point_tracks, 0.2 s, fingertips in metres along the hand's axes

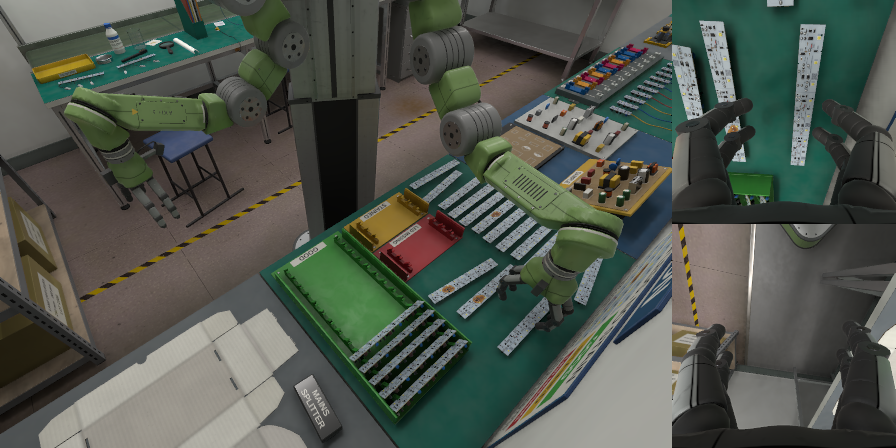R -452 -46 854, 4 67 74, 78 44 -44, 126, tips 18 -74 147, 18 74 147, -18 74 147, -18 -74 147. L 414 177 761, 1 64 77, 63 59 -51, 76, tips 18 50 147, 18 -42 144, -18 -43 145, -18 44 145. Base. Camera 736, -4 -67 -74
0: (126.6, 165.5, 0.765)
1: (134.5, 192.4, 0.886)
2: (167.3, 217.2, 0.822)
3 thumb: (0.018, -0.074, 0.147)
4 index: (0.018, 0.074, 0.147)
5 middle: (-0.018, 0.074, 0.147)
6 ring: (-0.018, -0.074, 0.147)
10: (550.2, 275.2, 0.669)
11: (545.5, 320.5, 0.736)
12: (505.5, 289.1, 0.785)
13 thumb: (0.018, 0.050, 0.147)
14 index: (0.018, -0.042, 0.144)
15 middle: (-0.018, -0.043, 0.145)
16 ring: (-0.018, 0.044, 0.145)
base: (0.000, 0.000, 0.000)

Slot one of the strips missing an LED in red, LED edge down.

0: (126.6, 165.5, 0.765)
1: (134.5, 192.4, 0.886)
2: (167.4, 217.2, 0.822)
10: (553.5, 275.9, 0.666)
11: (545.6, 318.7, 0.737)
12: (512.3, 293.0, 0.778)
13 thumb: (0.018, 0.042, 0.144)
14 index: (0.018, -0.030, 0.131)
15 middle: (-0.018, -0.032, 0.132)
16 ring: (-0.018, 0.032, 0.132)
